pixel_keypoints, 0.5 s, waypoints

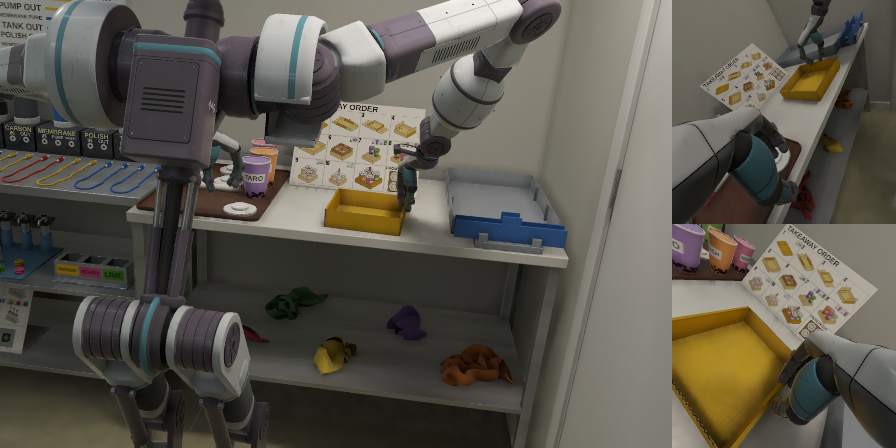R 201 -61 1853, -7 93 35, -16 -36 92, 25, tips 23 35 153, 29 79 154, 6 81 153. L -301 -108 1717, -5 93 37, -70 23 -67, 51, tips 21 -22 153, 30 -94 155, 6 -94 154. Base. Camera 1452, 6 -93 -35

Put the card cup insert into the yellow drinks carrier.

R573411501571476499566467503t500501500i500500500m500503502 L386372500376442502396435498t500500500i500500500m500500500 B500500500
